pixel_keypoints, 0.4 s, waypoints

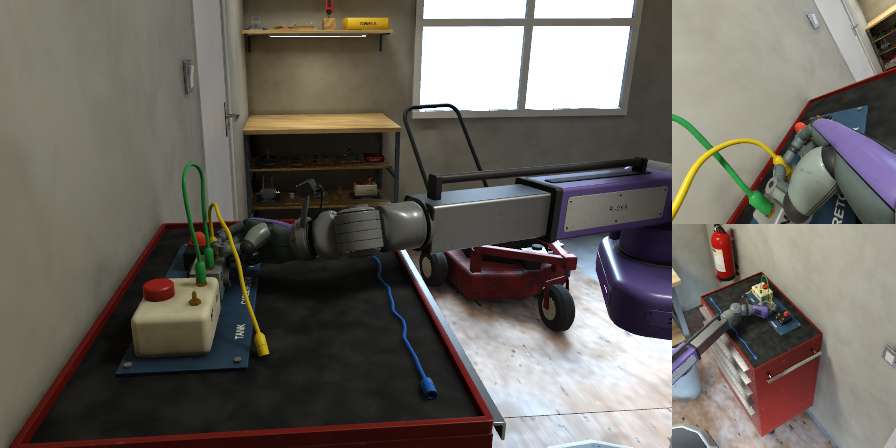R -192 43 849, -88 36 -30, -40 -25 88, 0, tips 24 37 104, 19 56 103, 7 33 70, -8 28 65, -17 31 56. Camera 363, -1 -95 -31

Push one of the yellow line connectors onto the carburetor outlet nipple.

R444500500374545499371539499t497517487i503485489m500500499r500500499l501500501
